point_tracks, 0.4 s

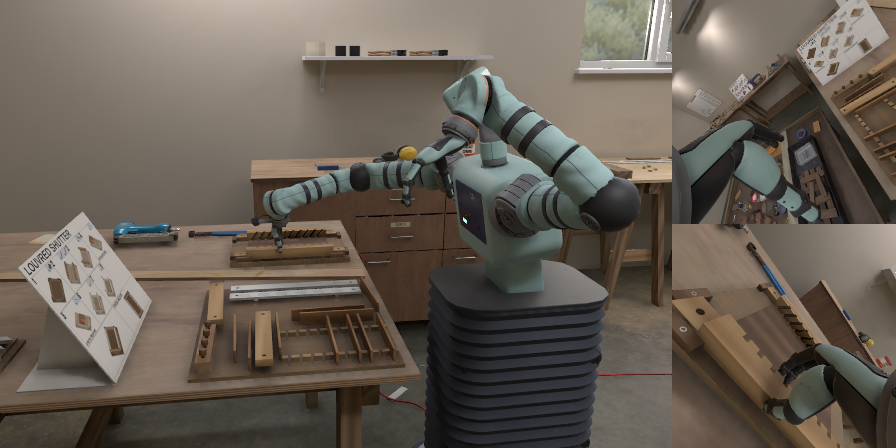R -184 77 1861, 10 95 29, -13 -28 95, 28, tips 13 19 104, 20 59 105, 5 60 105. L 169 -51 1043, 1 96 28, 89 -14 44, 81, tips 13 10 103, 18 -89 104, 3 -90 105. Base. Camera 1441, 0 -96 -28
0: (274.1, 211.3, 1.826)
1: (279.1, 248.8, 1.838)
2: (278.5, 244.2, 1.884)
3: (0.013, 0.019, 0.104)
4: (0.020, 0.059, 0.105)
5: (0.005, 0.060, 0.105)
10: (430.1, 129.4, 1.009)
11: (449.5, 192.3, 1.065)
12: (404.6, 198.6, 1.021)
13: (0.013, 0.010, 0.103)
14: (0.018, -0.089, 0.104)
15: (0.003, -0.090, 0.105)
base: (0.000, 0.000, 0.000)

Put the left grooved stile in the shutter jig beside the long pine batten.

0: (274.1, 212.3, 1.828)
1: (279.1, 249.1, 1.847)
2: (278.7, 245.8, 1.879)
3: (0.014, 0.027, 0.102)
4: (0.019, 0.054, 0.104)
5: (0.005, 0.055, 0.103)
10: (430.3, 129.4, 1.009)
11: (449.7, 192.3, 1.065)
12: (404.7, 198.6, 1.021)
